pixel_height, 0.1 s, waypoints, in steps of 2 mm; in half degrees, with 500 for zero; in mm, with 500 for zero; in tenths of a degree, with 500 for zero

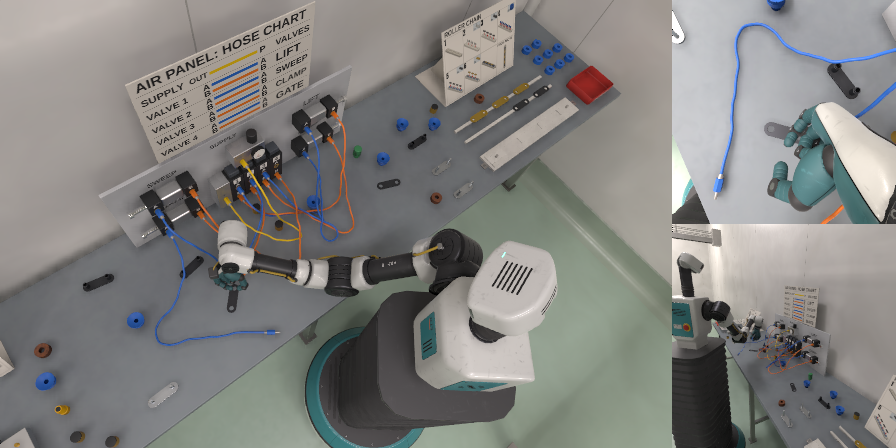R -140 1320 400, 48 78 -41, -81 57 15, 11, tips 18 29 106, 18 65 108, 7 44 74, -10 40 66, -21 39 60. Base. Camera 2301, 10 90 43, 99 -11 0

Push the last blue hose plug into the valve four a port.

R239298487488460508501t500500501i500501500m500500500r500500500l500500500 B499500500
